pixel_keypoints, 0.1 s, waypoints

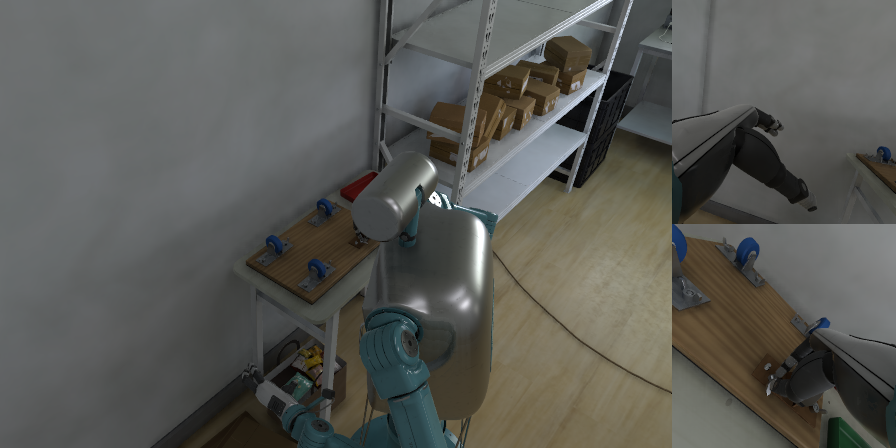R 95 45 1962, 0 78 63, -80 -38 46, 0, tips 15 36 124, 16 58 126, 6 44 74. L -156 374 1374, -12 -19 98, 91 37 18, 96, tips 15 12 123, 21 -106 124, 4 -106 125. Base. Camera 1316, 0 -78 -63

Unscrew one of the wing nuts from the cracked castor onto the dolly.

R526477502526518503523517501t500500500i500500499m500500500 L436761500 B500499500
